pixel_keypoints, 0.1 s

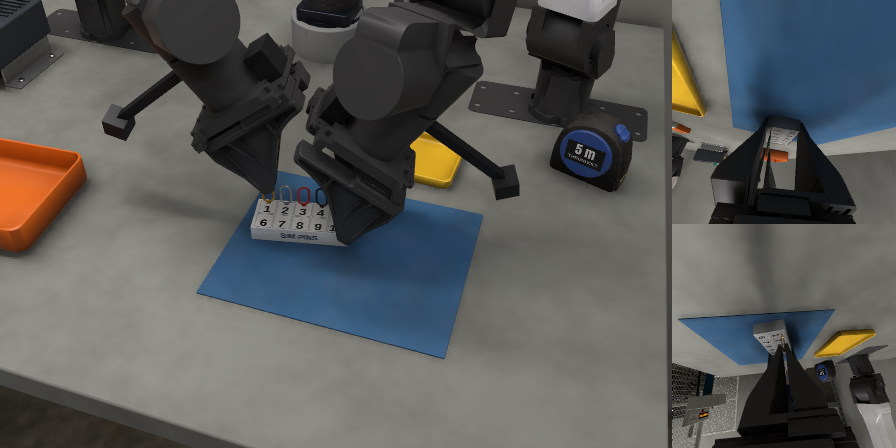R -68 -40 659, 57 64 51, 11 -68 73, 5. L 15 -4 659, -57 55 61, -12 68 -72, 39. Camera 465, 0 -73 -68

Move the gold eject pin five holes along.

R339293500425445503429425497 L598373500511522503518463498
